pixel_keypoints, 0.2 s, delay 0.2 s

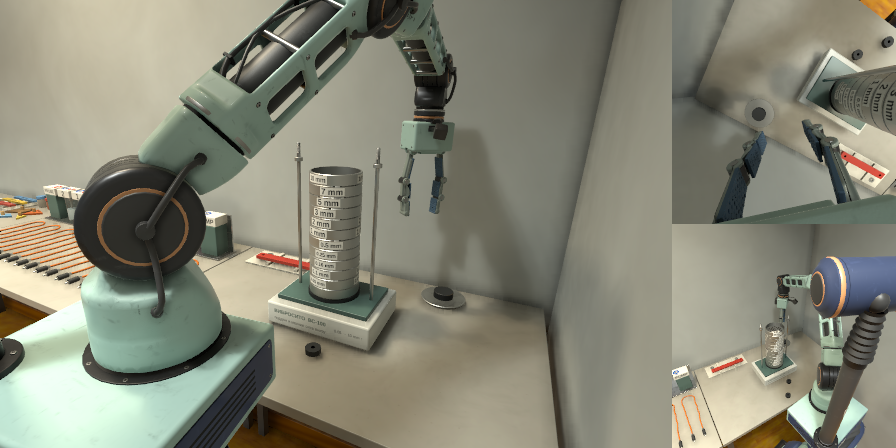R 190 -43 830, -3 95 30, -94 7 -32, 65. Base. Camera 465, 2 -95 -31

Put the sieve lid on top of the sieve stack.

R603449548612521546582526548
